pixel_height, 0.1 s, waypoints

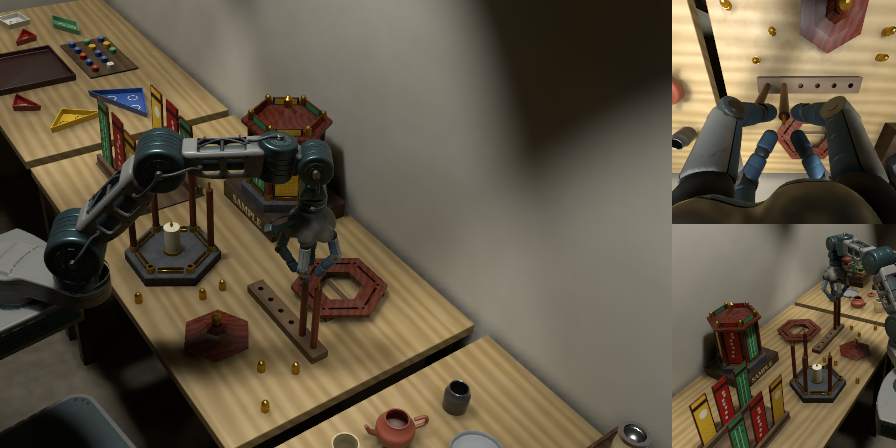R 21 1046 1232, 0 100 0, 16 0 99, 32, tips 0 -25 157, 25 0 157, 0 26 158, -25 0 157. Base. Camera 1269, 5 60 80, 100 -8 0

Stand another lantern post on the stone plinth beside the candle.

R305278190500500500499t500500500i500500500m500500500r500500500 B500500500
